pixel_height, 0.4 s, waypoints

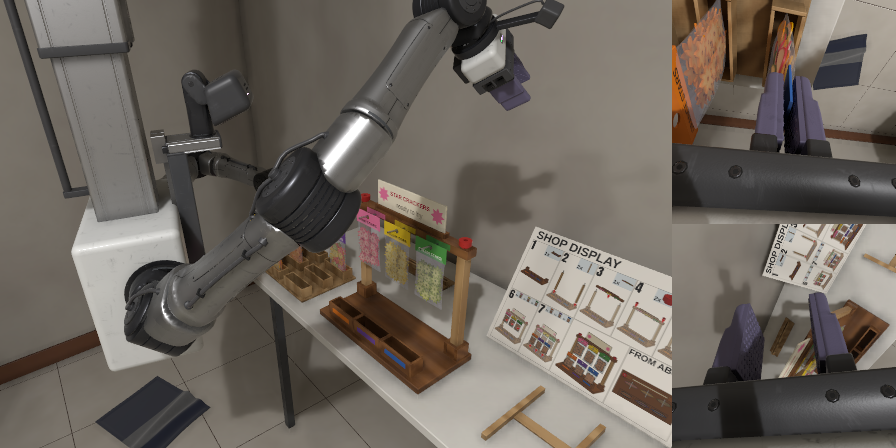R 266 141 737, 67 71 23, -23 49 -84, 38. L -209 653 1279, 0 100 0, -81 0 -59, 6. Camera 801, -2 44 90, 100 4 0

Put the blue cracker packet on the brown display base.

L275230162500500500494
